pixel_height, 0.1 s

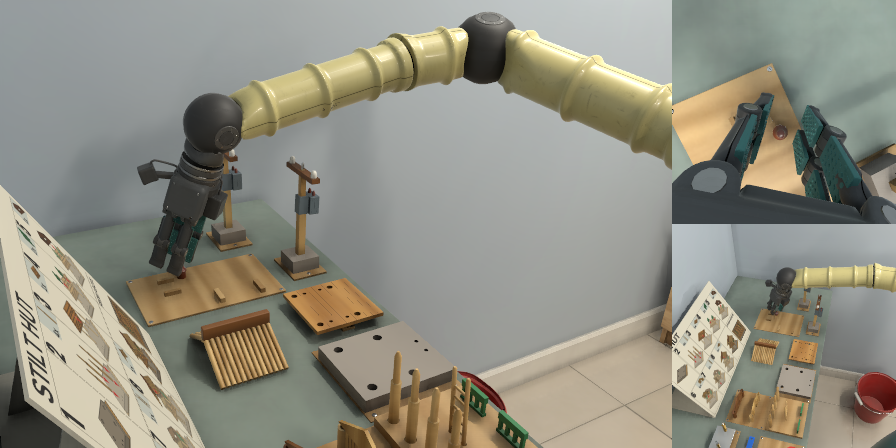R -247 474 905, -34 94 6, 19 0 98, 35. Camera 519, 1 42 91, 100 -2 0

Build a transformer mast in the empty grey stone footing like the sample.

R173257036500500500500
